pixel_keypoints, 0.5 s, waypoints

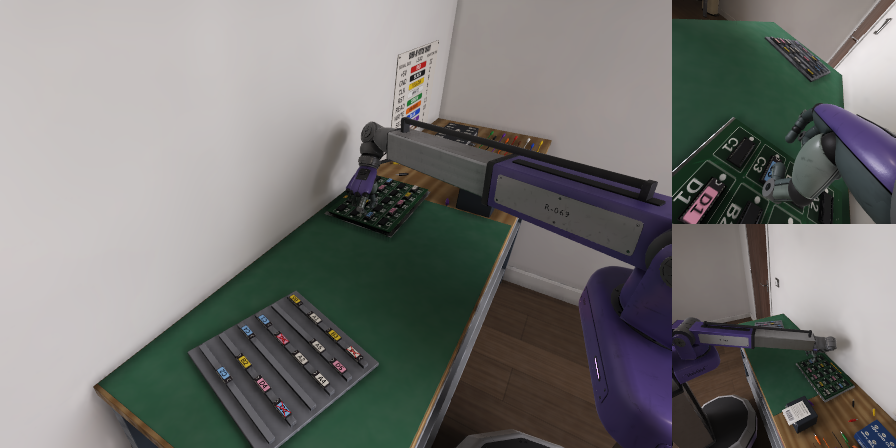R 93 -32 1158, 9 87 49, -48 47 -74, 13, tips 18 23 104, 18 70 104, 7 33 71, -8 29 65, -18 31 58. Base. Camera 654, 2 -83 -55

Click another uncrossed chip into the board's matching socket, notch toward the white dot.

R511462383514514400512527388t499498501i499504501m499503515r499502509l500501513 B500500500
